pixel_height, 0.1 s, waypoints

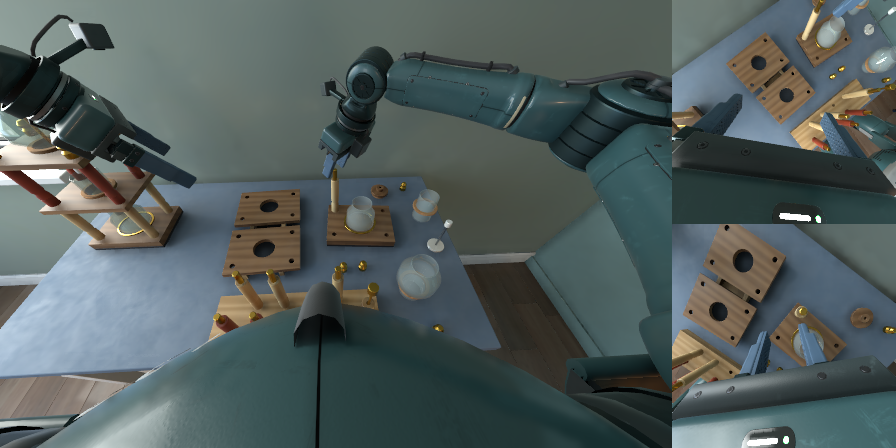R -3 312 436, -26 94 22, 63 0 77, 40. L -266 213 310, 37 87 34, 68 0 -73, 110. Base. Head -3 50. Camera 533, 0 77 64, 100 0 0

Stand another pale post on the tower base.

R335179222500483500500 L170161320 B500501500 E501500
